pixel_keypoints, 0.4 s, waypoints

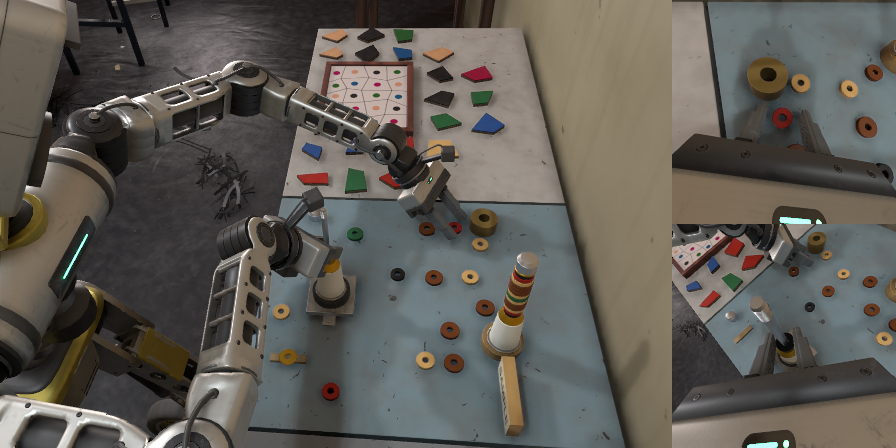R -15 38 927, 49 6 87, 77 44 -46, 25. L 231 0 1111, 65 71 27, -49 66 -57, 44. Base. Camera 848, -5 -67 -74

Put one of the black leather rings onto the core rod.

R451540512486537505496546517 L579430500610514500623482500 B500500500
